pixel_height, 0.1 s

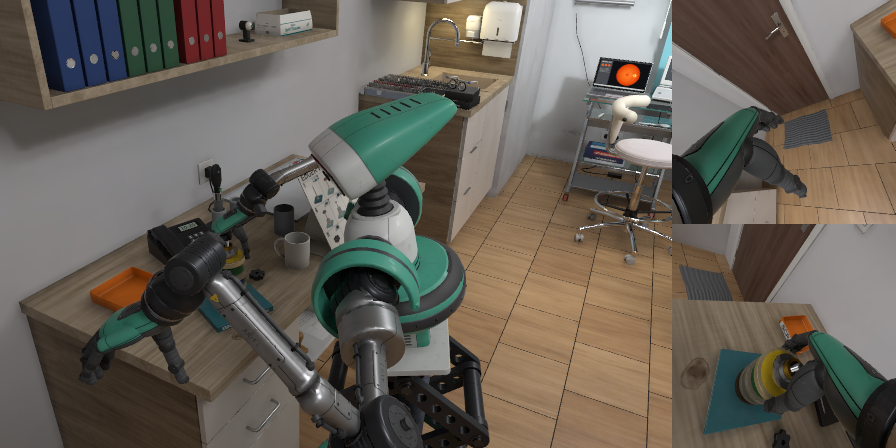R -266 748 1249, 0 100 -1, -98 0 -20, 82, tips 15 -2 125, 24 95 126, 6 95 125, -10 41 58, -21 41 53. L -258 541 586, 0 100 0, 99 0 -15, 96, tips 15 12 123, 21 -106 124, 4 -106 125, -13 -107 122, -28 -104 102. Base. Camera 914, 1 46 89, 100 -3 0

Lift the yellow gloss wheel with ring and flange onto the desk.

R226243203500500500485t501529500i499486501m500486499r500500499l500500500 L141370373500500500500 B500500500
